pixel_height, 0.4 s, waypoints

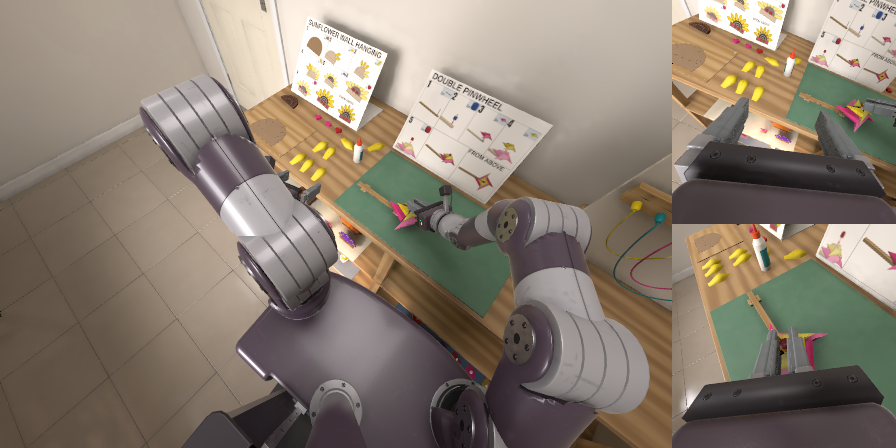R 252 700 456, -33 55 77, 92 0 39, 15. L -98 574 447, 43 50 75, 88 -4 -47, 94. Base. Camera 796, 0 88 48, 100 0 0

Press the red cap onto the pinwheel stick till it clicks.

R412204090500500500485 L300181222500500500500 B500500500
